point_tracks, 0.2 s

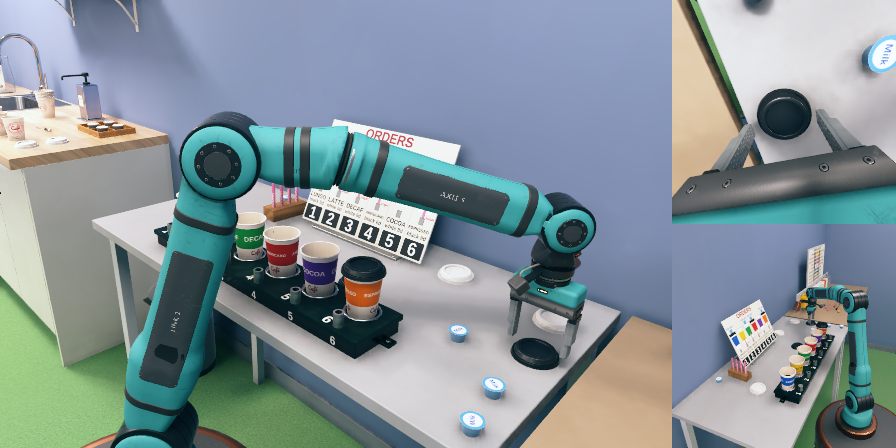R 361 205 944, -2 93 37, -72 -28 64, 86. Base. Camera 572, 2 -93 -37
0: (549.1, 278.3, 0.899)
1: (567.0, 350.8, 0.910)
2: (509.7, 326.1, 0.978)
base: (0.000, 0.000, 0.000)

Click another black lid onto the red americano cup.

0: (547.7, 284.8, 0.904)
1: (565.8, 356.8, 0.915)
2: (508.8, 331.9, 0.983)
